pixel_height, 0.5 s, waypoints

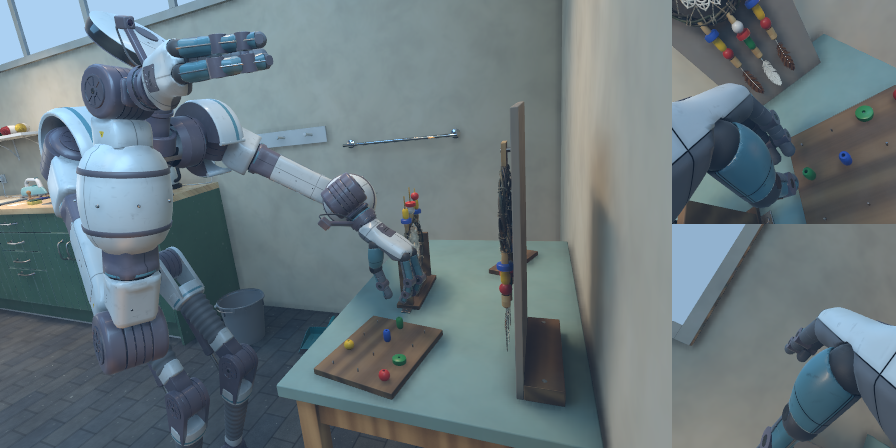R -98 -94 598, 99 -3 14, 15 9 -99, 119, tips 21 -14 152, 30 130 154, 6 130 155. L 85 403 865, 1 100 0, -86 0 50, 21, tips 21 -38 153, 33 -79 154, 9 -79 154. Base. Camera 501, -3 25 97, 99 13 0

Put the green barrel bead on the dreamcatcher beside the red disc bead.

R254052596t500500500i500500500m500500500 L398318037500500501499t500500500i500500500m500500500 B500500500
